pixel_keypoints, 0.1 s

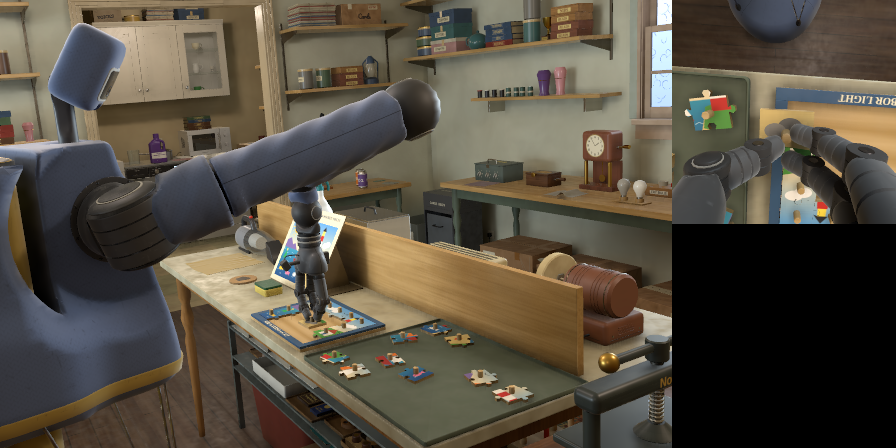R -53 227 1764, 8 98 19, -48 -14 87, 0, tips 0 -11 176, 15 15 179, -15 8 177. Base. Camera 656, -8 -98 -20

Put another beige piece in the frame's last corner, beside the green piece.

R470574513475642514472639514t500504498i500495498m500500500 B500500500
